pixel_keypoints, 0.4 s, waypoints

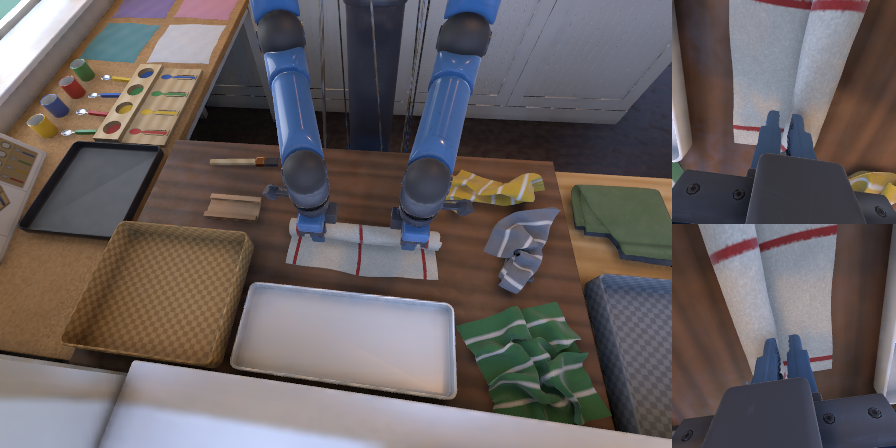R -38 21 750, 6 49 87, -14 87 -47, 12. L 160 39 726, 6 48 87, 14 -87 47, 12. Base. Camera 1540, -6 -49 -87

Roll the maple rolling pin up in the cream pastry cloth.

R477449490 L580459491572496492572515492 B500500500
